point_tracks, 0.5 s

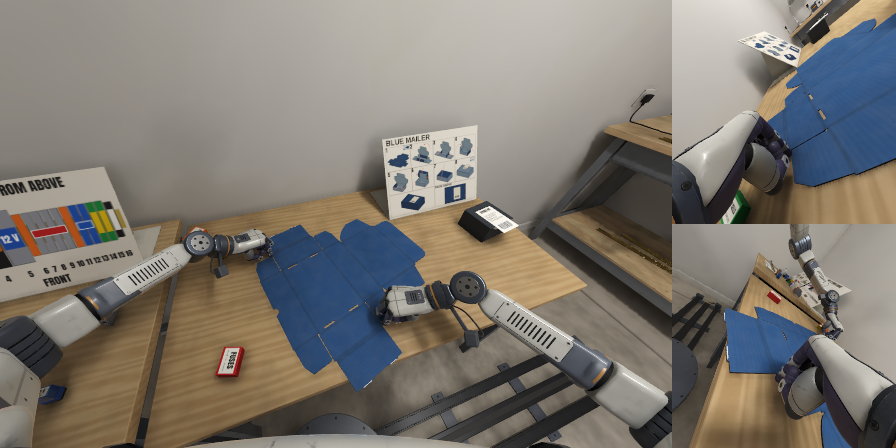R 133 259 596, -33 67 67, -94 -24 -23, 0, tips 21 44 80, 18 46 124, 6 43 74, -10 40 66, -22 39 60. L -227 103 752, 26 52 81, -75 64 -17, 0, tips 21 -44 80, 17 -49 125, 6 -43 75, -10 -40 66, -22 -39 59. Base. Head 0 45. Camera 616, 0 -71 -71
0: (409.9, 300.6, 0.517)
1: (388.1, 320.8, 0.599)
2: (381.4, 319.8, 0.594)
3: (0.021, 0.044, 0.080)
4: (0.018, 0.046, 0.124)
5: (0.006, 0.043, 0.074)
6: (-0.010, 0.040, 0.066)
7: (-0.022, 0.039, 0.060)
10: (246.6, 237.0, 0.655)
11: (265.1, 255.7, 0.751)
12: (269.9, 251.8, 0.754)
13: (0.021, -0.044, 0.080)
14: (0.017, -0.049, 0.125)
15: (0.006, -0.043, 0.075)
16: (-0.010, -0.040, 0.066)
17: (-0.022, -0.039, 0.059)
base: (0.000, 0.000, 0.000)
head: (-0.001, 0.786)

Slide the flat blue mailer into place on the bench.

0: (410.8, 279.4, 0.562)
1: (390.6, 299.2, 0.648)
2: (384.4, 297.1, 0.646)
3: (0.021, 0.044, 0.081)
4: (0.017, 0.049, 0.125)
10: (233.1, 249.7, 0.627)
11: (253.9, 268.1, 0.722)
12: (259.1, 264.2, 0.724)
13: (0.021, -0.044, 0.081)
14: (0.018, -0.045, 0.123)
16: (-0.010, -0.040, 0.067)
